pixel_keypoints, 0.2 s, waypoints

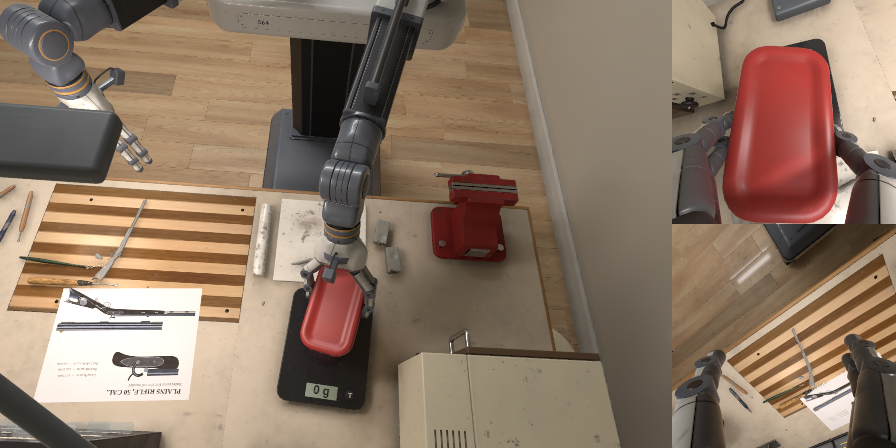R -431 -158 783, -6 43 90, 83 53 -19, 126, tips 0 -75 146, 12 74 147, -12 74 147. L 3 139 755, -4 83 56, -95 -21 24, 90, tips 0 54 146, 12 -56 147, -12 -51 147. Camera 851, 7 -43 -90

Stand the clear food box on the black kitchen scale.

R247312500 L506554514474625492523638517t500489500i500512500m500505500
